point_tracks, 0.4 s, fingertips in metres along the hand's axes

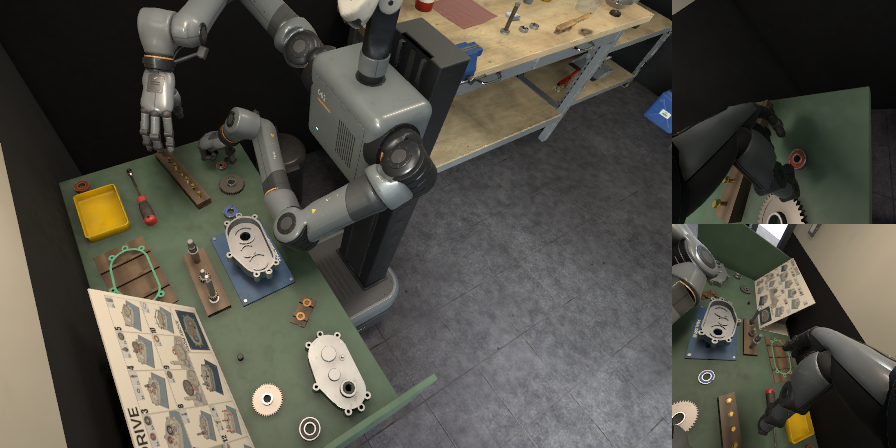R -390 -223 961, -11 56 82, -6 82 -57, 96, tips 17 -13 122, 29 106 123, 6 107 125, -18 107 121. L -366 -201 1252, -10 57 81, 96 28 -7, 26, tips 17 -17 108, 27 -75 109, 6 -44 75, -13 -40 67. Base. Camera 1807, 10 -57 -82
0: (159.1, 87.1, 0.863)
1: (178.4, 113.3, 0.994)
2: (164.2, 146.7, 0.928)
3 thumb: (0.017, -0.013, 0.122)
4 index: (0.029, 0.106, 0.123)
5 middle: (0.006, 0.107, 0.125)
6 ring: (-0.018, 0.107, 0.121)
10: (211.7, 128.9, 1.154)
11: (224.2, 160.3, 1.250)
12: (210.3, 156.4, 1.253)
13 thumb: (0.017, -0.017, 0.108)
14 index: (0.027, -0.075, 0.109)
15 middle: (0.006, -0.044, 0.075)
16 ring: (-0.013, -0.040, 0.067)
base: (0.000, 0.000, 0.000)

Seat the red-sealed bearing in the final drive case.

4 index: (0.029, 0.106, 0.124)
10: (212.6, 133.3, 1.165)
11: (225.0, 163.8, 1.262)
12: (211.2, 160.0, 1.265)
13 thumb: (0.017, -0.016, 0.108)
